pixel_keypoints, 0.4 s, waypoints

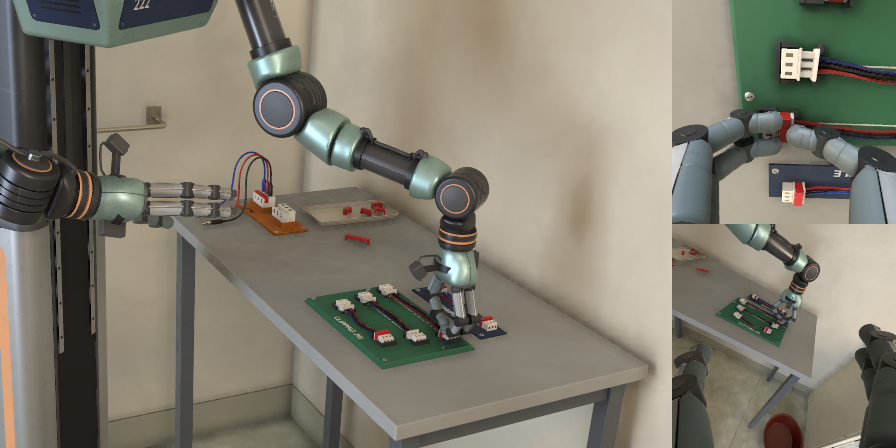R -188 -15 1338, 76 12 64, 65 -16 -74, 126, tips 0 -75 146, 12 74 147, -12 74 147. L 180 172 1646, -6 94 34, -46 -33 82, 3, tips 0 11 130, 12 -9 131, -12 -9 131. Base. Camera 736, 6 -94 -34

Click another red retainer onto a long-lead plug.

R276462500 L617554500604650502614662499t500504500i500496500m500496500 B500500500
